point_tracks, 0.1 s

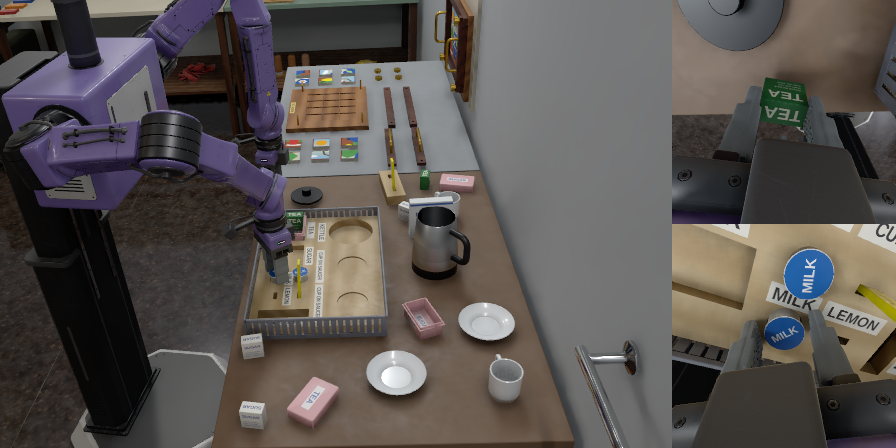R -130 105 1447, 5 83 55, 49 46 -74, 44. L -163 -95 1733, 5 83 55, -22 55 -81, 40. Base. Camera 937, -5 -83 -56
0: (270.1, 225.5, 1.380)
1: (269.7, 263.3, 1.470)
2: (282.1, 278.3, 1.423)
10: (268.4, 146.1, 1.667)
11: (269.7, 192.8, 1.709)
12: (276.4, 181.3, 1.757)
base: (0.000, 0.000, 0.000)

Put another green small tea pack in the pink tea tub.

0: (268.3, 211.2, 1.358)
1: (267.6, 250.0, 1.450)
2: (281.3, 265.9, 1.399)
10: (269.2, 138.8, 1.636)
11: (269.1, 186.1, 1.680)
12: (278.7, 175.3, 1.724)
